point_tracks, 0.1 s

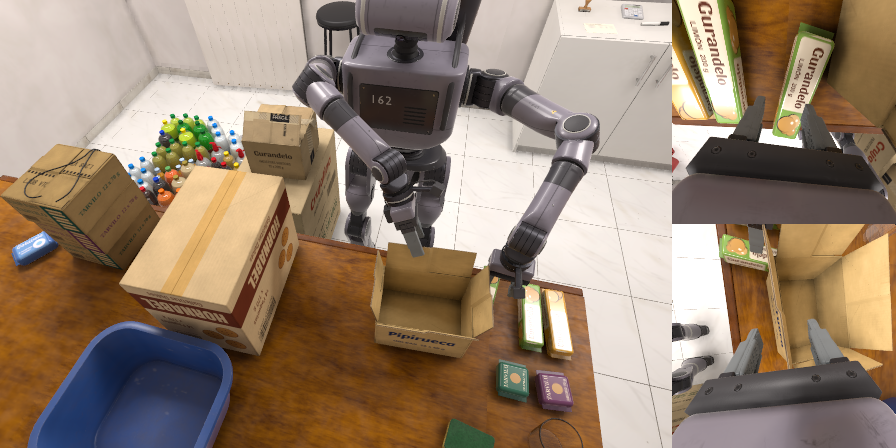R 196 44 909, 39 81 43, -19 53 -83, 64. L 420 162 974, 5 61 79, -92 -27 27, 52. Camera 970, -6 -61 -79
0: (400.5, 199.7, 0.858)
1: (416.6, 231.8, 0.944)
2: (416.0, 251.7, 0.875)
10: (512.5, 260.8, 0.879)
11: (483.3, 281.1, 0.983)
12: (512.1, 289.9, 0.964)

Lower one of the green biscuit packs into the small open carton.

0: (400.5, 199.7, 0.858)
1: (416.5, 231.8, 0.944)
2: (416.0, 251.7, 0.875)
10: (504.4, 256.2, 0.896)
11: (476.7, 275.9, 1.001)
12: (504.6, 285.2, 0.981)
